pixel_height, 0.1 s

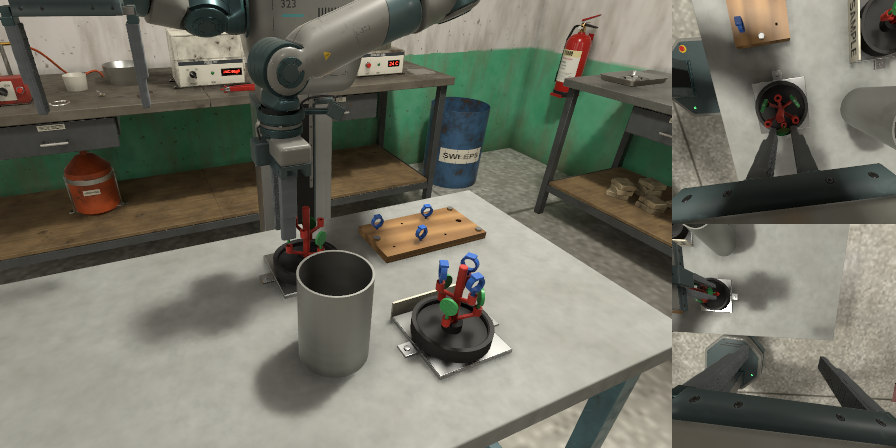R -356 182 654, 0 100 0, -95 0 -32, 128. L -78 380 630, 0 100 0, 41 1 -91, 24. Base. Camera 480, 1 51 86, 100 -2 0

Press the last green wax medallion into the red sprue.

R094101298500500500500 L284226099500500500477 B500500500
